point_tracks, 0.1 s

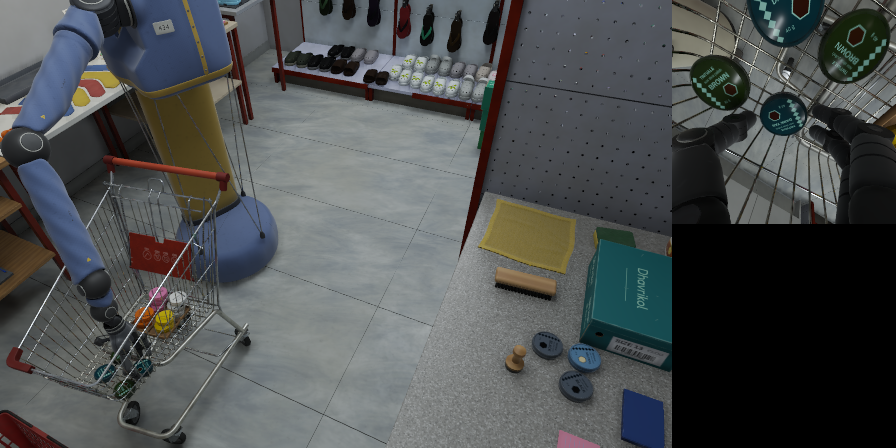R -658 469 1546, 17 80 58, -14 -56 82, 73, tips 0 -48 177, 15 47 178, -15 47 178. Base. Camera 1893, -5 -72 -69
0: (123.8, 339.1, 1.477)
1: (136.4, 373.8, 1.508)
2: (142.2, 351.6, 1.584)
3: (0.000, -0.048, 0.177)
4: (0.015, 0.047, 0.178)
5: (-0.015, 0.047, 0.178)
base: (0.000, 0.000, 0.000)

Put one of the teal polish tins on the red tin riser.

0: (124.4, 340.4, 1.479)
1: (136.9, 375.2, 1.510)
2: (142.7, 352.9, 1.586)
3: (0.000, -0.049, 0.177)
